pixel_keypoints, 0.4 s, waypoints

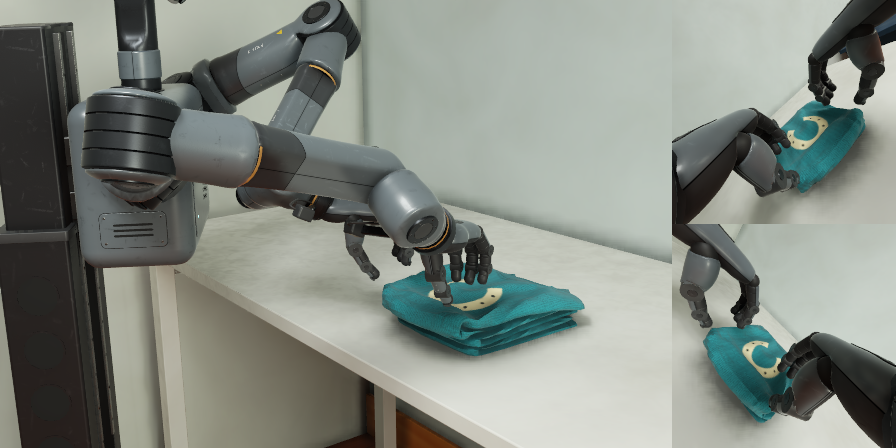R 166 85 1252, 22 83 51, 50 -55 67, 35, tips 17 21 124, 26 73 124, 6 73 124, -15 73 121. L 80 59 1362, 37 88 31, -89 43 -17, 36, tips 17 -21 124, 26 -73 125, 6 -73 124, -15 -73 121. Base. Camera 507, -3 -97 -25

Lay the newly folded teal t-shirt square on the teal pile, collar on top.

R607460490611588488629549493t500495500i500505500m500504500r500504500 L528423508537540507573513508t500504500i500496500m500496500r500497500 B500500500
